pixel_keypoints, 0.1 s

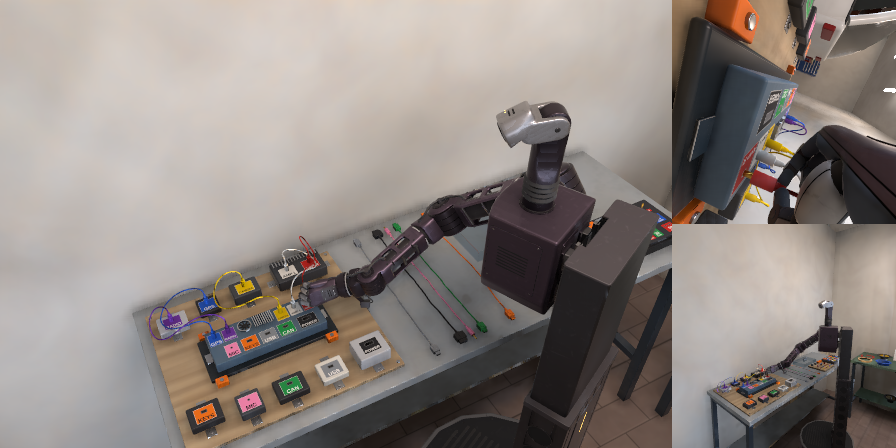R -88 183 1661, -65 -8 76, -70 46 -55, 0, tips 13 30 91, 16 44 92, 6 38 53, -8 36 46, -18 35 42. Base. Camera 1311, -6 -75 -65

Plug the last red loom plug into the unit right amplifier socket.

R495614502469600502463605502t503513493i503488492m500500500r500500500l500500500
